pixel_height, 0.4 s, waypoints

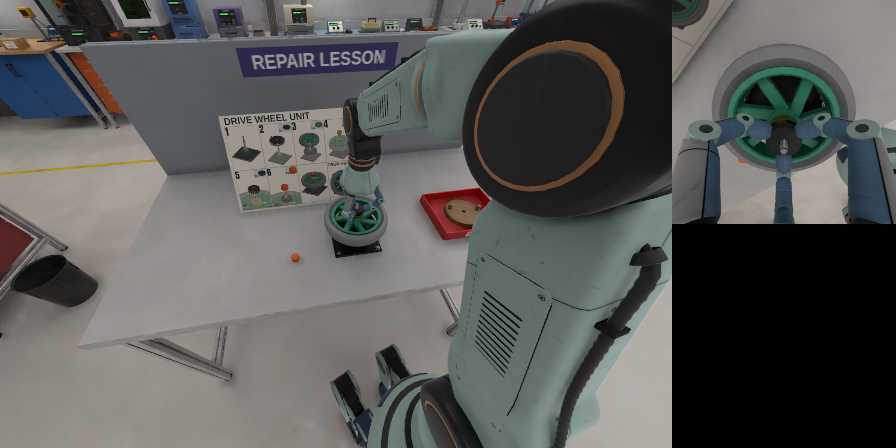R 57 440 435, 0 100 0, 49 0 -87, 29, tips 0 -23 131, 20 10 131, -20 11 131. Base. Camera 556, 0 75 66, 100 0 0

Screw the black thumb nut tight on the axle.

R356209117500494500502t500498500i502501500m498501500 B500500500
